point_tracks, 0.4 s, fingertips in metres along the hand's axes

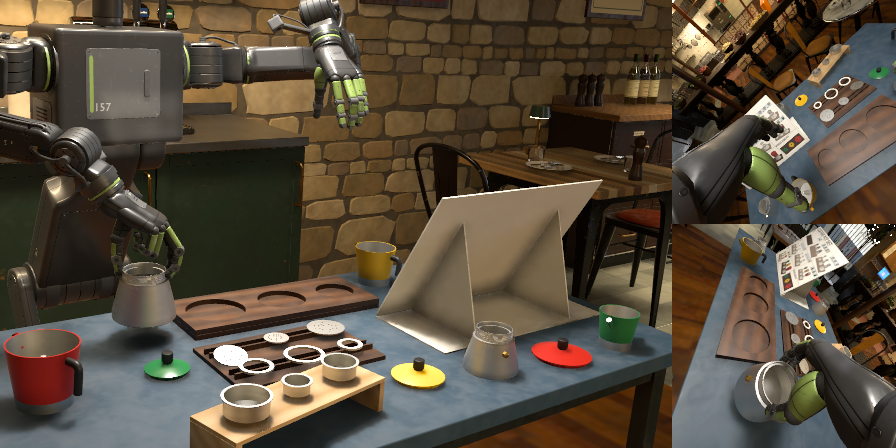R -319 74 1385, -6 96 26, 99 2 15, 65, tips 15 8 125, 24 87 126, 6 88 126, -10 41 57, -21 40 52. L -10 -207 1620, -6 96 26, -48 -26 84, 96, tips 15 12 123, 21 -106 124, 4 -106 125, -13 -107 122, -28 -104 102. Base. Camera 567, 6 -96 -26
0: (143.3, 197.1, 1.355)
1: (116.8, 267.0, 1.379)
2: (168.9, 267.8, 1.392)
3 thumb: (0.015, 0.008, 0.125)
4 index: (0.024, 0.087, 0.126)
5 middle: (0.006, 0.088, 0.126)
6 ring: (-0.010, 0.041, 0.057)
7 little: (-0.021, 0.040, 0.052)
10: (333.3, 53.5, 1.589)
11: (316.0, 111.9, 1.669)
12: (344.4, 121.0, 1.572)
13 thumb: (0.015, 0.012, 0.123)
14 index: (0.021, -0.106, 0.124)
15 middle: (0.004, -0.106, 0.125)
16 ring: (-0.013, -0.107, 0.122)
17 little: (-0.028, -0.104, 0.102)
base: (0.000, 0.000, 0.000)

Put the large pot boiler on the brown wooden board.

0: (205.9, 180.5, 1.418)
1: (184.2, 247.8, 1.443)
2: (224.9, 248.3, 1.454)
3 thumb: (0.016, 0.030, 0.122)
4 index: (0.023, 0.076, 0.126)
5 middle: (0.006, 0.075, 0.124)
6 ring: (-0.011, 0.042, 0.056)
7 little: (-0.021, 0.041, 0.051)
10: (333.6, 53.6, 1.589)
11: (316.2, 112.0, 1.670)
12: (344.5, 121.1, 1.573)
